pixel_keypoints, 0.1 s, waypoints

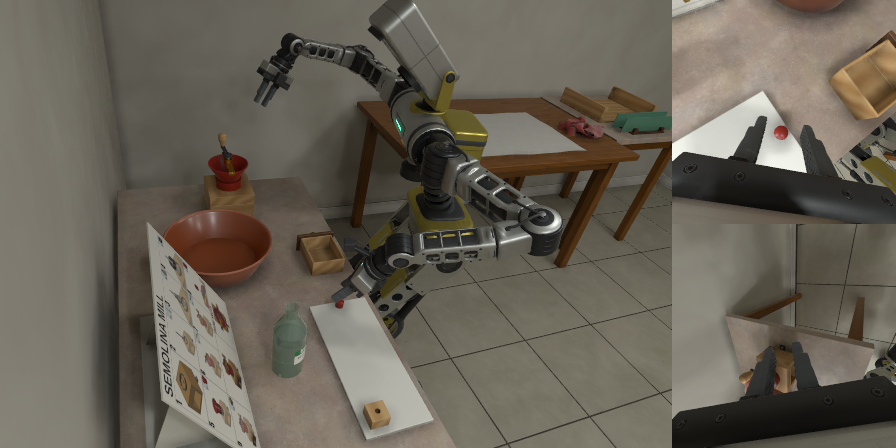R -251 -412 1606, -53 82 22, 65 22 73, 22. L 14 161 1163, -59 50 63, 42 -48 77, 44. Base. Camera 856, 12 -81 -57

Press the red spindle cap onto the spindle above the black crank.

R443268500420311500429319500 L534578513509598512498621513 B500500500
